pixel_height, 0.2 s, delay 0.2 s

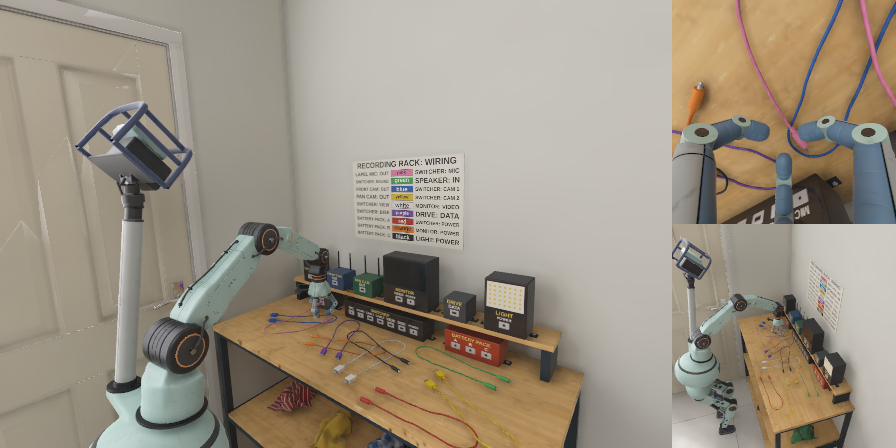R -91 584 1335, 0 100 0, 39 0 92, 34, tips 0 -25 133, 21 13 133, -22 12 133. Base. Camera 628, -1 15 99, 100 5 0

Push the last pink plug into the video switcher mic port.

R319315041499502500499t500501500i499499500m501500500
